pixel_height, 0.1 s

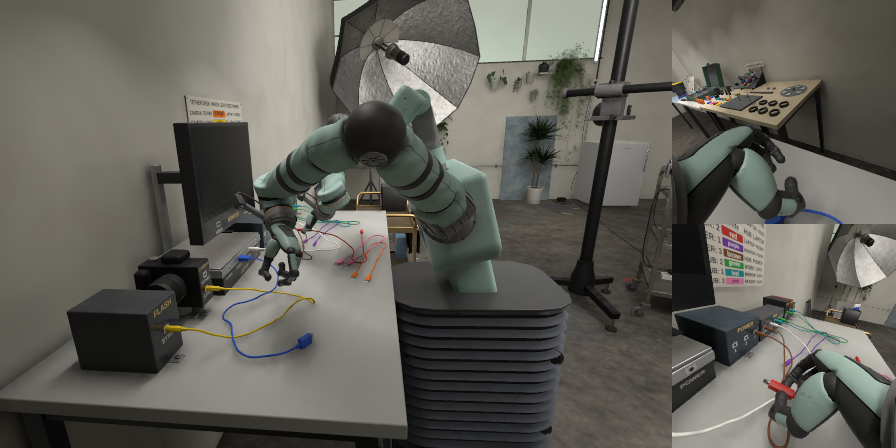R -113 334 1085, -58 81 5, 10 1 99, 0, tips 16 33 89, 15 51 90, 5 37 53. L -119 277 590, -33 86 -38, -76 0 65, 13, tips 14 -22 90, 14 -57 92, 5 -37 62. Base. Camera 423, -1 27 96, 100 2 0

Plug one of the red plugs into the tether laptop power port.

R301233087501500500501t503520485i505480486m500500500 L271287142501500500501t500500500i500500500m500500500 B500500500
